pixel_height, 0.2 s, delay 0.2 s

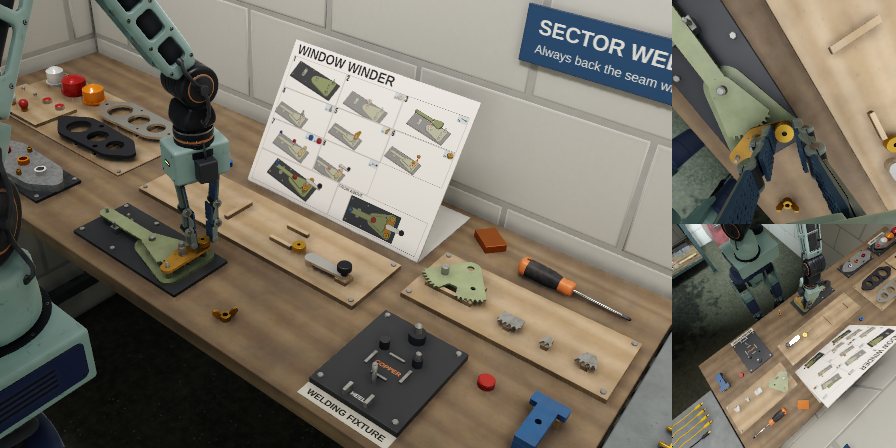R -201 736 1007, 0 100 0, 83 0 56, 25. Base. Camera 798, 2 58 82, 100 -4 0

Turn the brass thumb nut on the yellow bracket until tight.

R201231062500494500492 B500500500
